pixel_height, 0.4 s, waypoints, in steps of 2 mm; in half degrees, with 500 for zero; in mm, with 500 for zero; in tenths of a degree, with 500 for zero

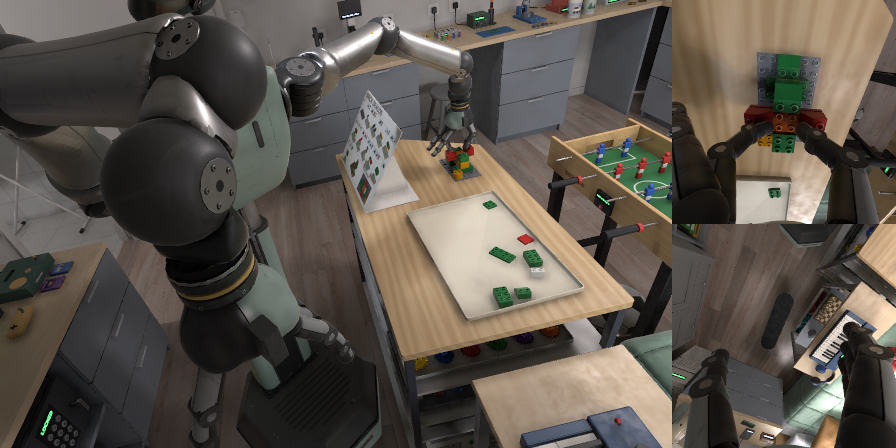R -121 347 214, 0 100 0, 72 0 69, 126, tips 0 -75 145, 23 74 147, 0 74 147, -23 74 147. L 318 743 1331, 0 100 0, 99 0 16, 24, tips 0 22 143, 23 -102 129, 0 -19 145, -23 -101 130. Base. Camera 1631, -11 60 79, 99 17 0

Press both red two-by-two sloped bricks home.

R273387642 L458150437500500500517t500508503i500500500m500490503r500499500 B500500500
